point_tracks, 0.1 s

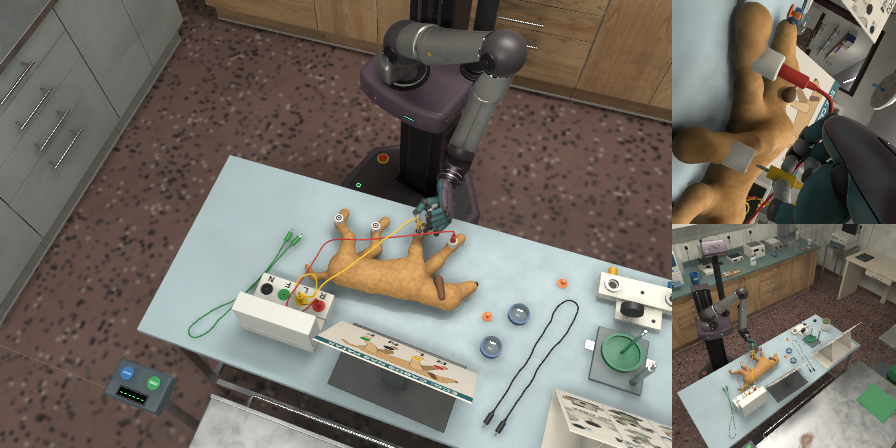R 208 7 1629, -85 52 7, 44 77 -45, 1, tips 18 35 106, 18 56 108, 7 45 62, -10 43 55, -22 42 51. Camera 1547, -7 -47 -88
0: (455.6, 201.2, 1.621)
1: (413.5, 222.4, 1.633)
2: (417.5, 228.7, 1.624)
3: (0.018, 0.035, 0.106)
4: (0.018, 0.056, 0.108)
5: (0.007, 0.045, 0.062)
6: (-0.010, 0.043, 0.055)
7: (-0.022, 0.042, 0.051)

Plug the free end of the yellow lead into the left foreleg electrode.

0: (455.5, 202.2, 1.626)
1: (413.5, 223.5, 1.638)
2: (417.4, 229.5, 1.629)
3: (0.019, 0.043, 0.102)
4: (0.020, 0.047, 0.103)
